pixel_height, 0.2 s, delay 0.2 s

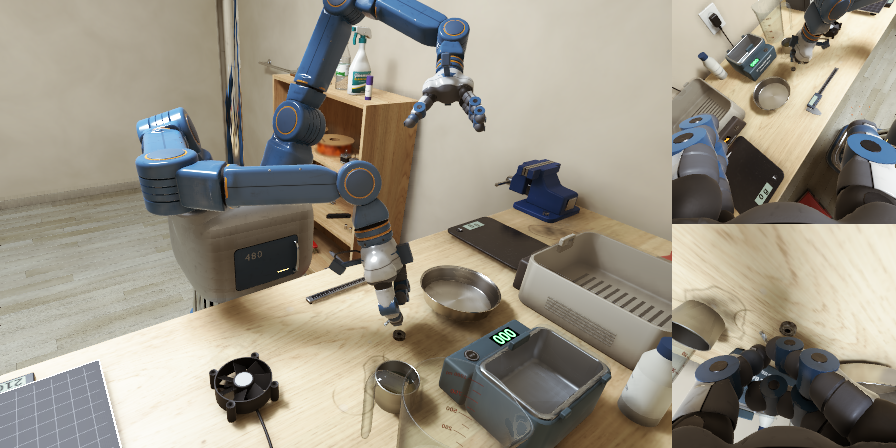R 128 436 559, 36 89 -29, 29 19 94, 0, tips 0 -24 117, 15 -6 111, -15 -19 89. L 243 192 884, -13 67 -73, -95 14 29, 115, tips 0 72 116, 15 -71 117, -15 -71 117. Camera 495, 3 46 89, 100 -6 0

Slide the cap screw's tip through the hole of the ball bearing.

R399302065515514473500t500502499i499496497m500500500 L444118303
